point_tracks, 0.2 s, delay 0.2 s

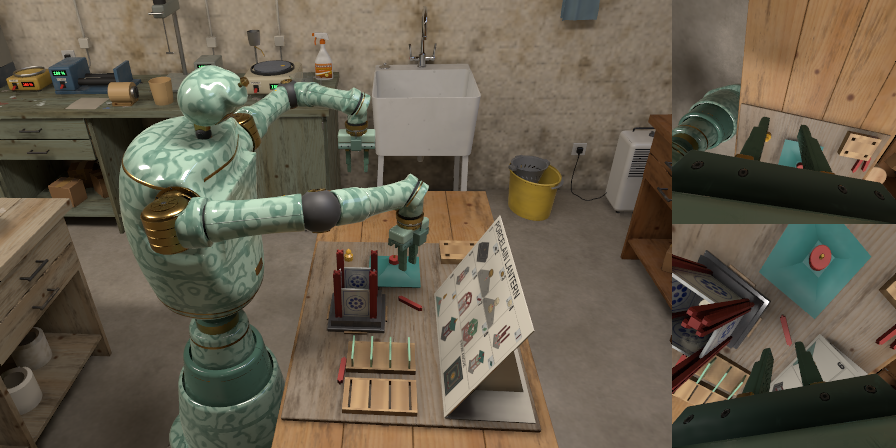R 189 101 1459, 3 85 53, 69 -40 60, 32. L 68 -176 1731, 4 84 53, 100 1 -10, 40. Base. Camera 1839, -4 -85 -53
0: (408.4, 222.7, 1.396)
1: (400.5, 265.8, 1.444)
2: (412.5, 257.2, 1.475)
10: (355.7, 130.8, 1.667)
11: (366.3, 166.7, 1.728)
12: (347.0, 166.6, 1.734)
base: (0.000, 0.000, 0.000)

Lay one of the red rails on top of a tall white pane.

0: (407.4, 248.3, 1.438)
1: (400.3, 289.4, 1.485)
2: (411.9, 280.4, 1.516)
10: (355.7, 130.9, 1.667)
11: (366.2, 166.7, 1.728)
12: (346.9, 166.7, 1.734)
